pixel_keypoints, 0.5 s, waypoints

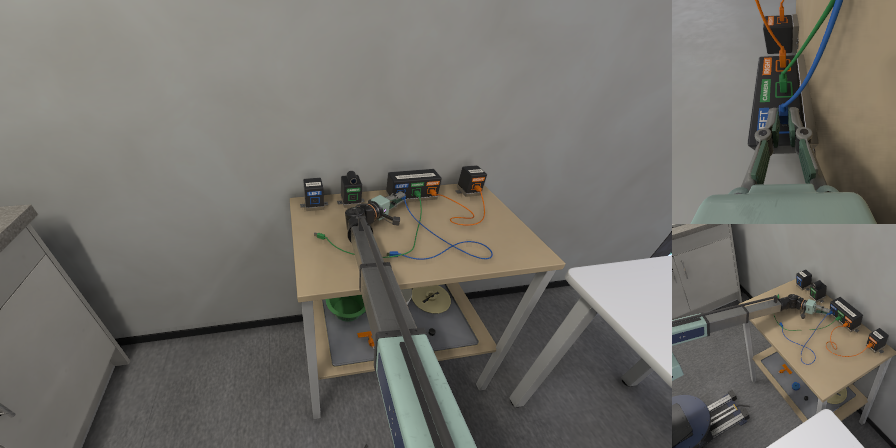R 245 -101 1223, 78 -38 50, 0 80 60, 11. Base. Camera 709, 0 -79 -61

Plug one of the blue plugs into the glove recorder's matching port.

R539472510562452514561459508 B500500500
